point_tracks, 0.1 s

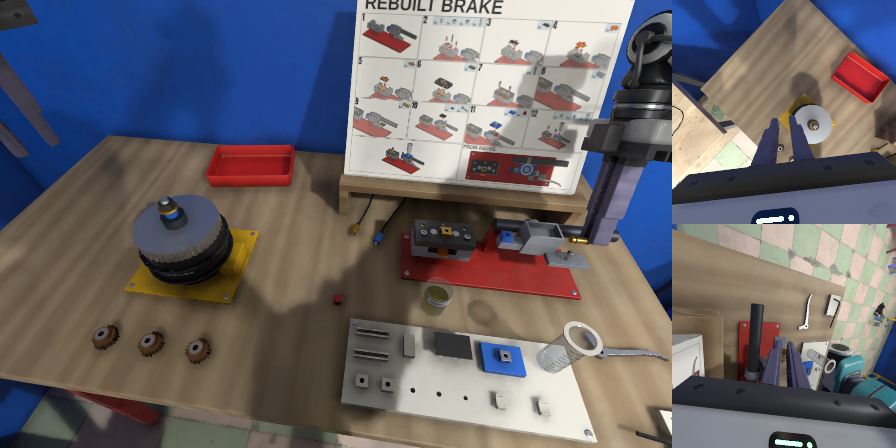R 395 16 478, -8 94 33, -12 32 -94, 9. L -342 -97 351, -18 51 84, 71 -53 47, 20. Base. Head 0 48. Camera 482, 0 -67 -74
0: (625.1, 153.7, 0.438)
1: (588.6, 230.3, 0.492)
2: (601.2, 237.2, 0.464)
10: (-68.2, 24.4, 0.250)
11: (48.9, 129.1, 0.360)
12: (7.6, 143.3, 0.342)
base: (0.000, 0.000, 0.000)
head: (0.000, 0.836)

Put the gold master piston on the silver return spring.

0: (615.1, 160.8, 0.457)
1: (583.0, 234.6, 0.507)
2: (590.9, 239.3, 0.489)
10: (-68.8, 24.4, 0.250)
11: (48.6, 129.1, 0.360)
12: (7.3, 143.4, 0.342)
head: (-0.001, 0.836)
